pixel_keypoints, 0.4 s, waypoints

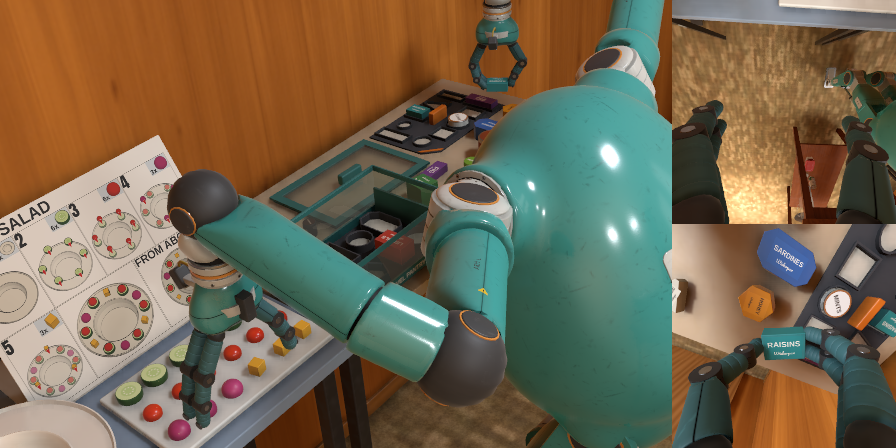R 353 -315 1973, 11 83 55, -97 -3 24, 41, tips 0 -29 145, 12 29 146, -12 29 146. L -107 174 1047, 12 83 55, 67 -48 57, 126, tips 0 75 145, 12 -74 147, -12 -74 147. Base. Camera 960, -12 -83 -55

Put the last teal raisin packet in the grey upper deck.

R636228523645307520628300526t500514496i500489498m500489497 L388601500 B500500500
